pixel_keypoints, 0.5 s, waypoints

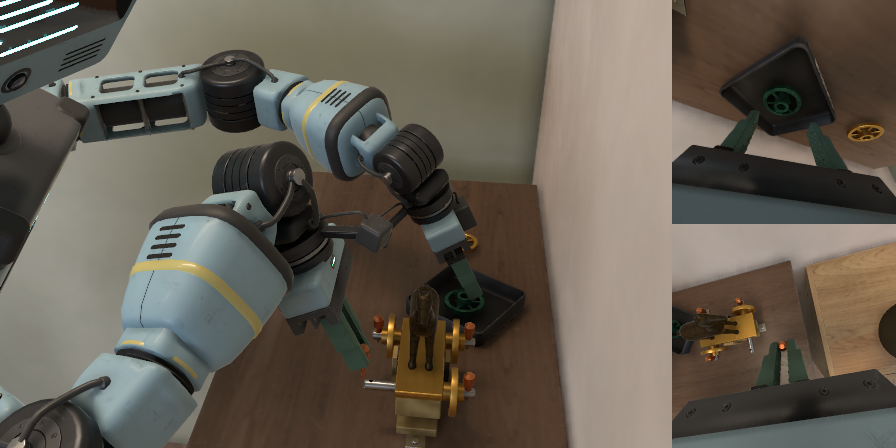R 21 129 892, 42 81 41, -14 51 -85, 11. L 184 71 1243, 43 75 50, -12 -50 86, 68. Base. Camera 761, 0 -86 -51

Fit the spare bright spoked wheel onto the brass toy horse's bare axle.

R468548500520674498518699502 L596410550616480550634528548 B500500500
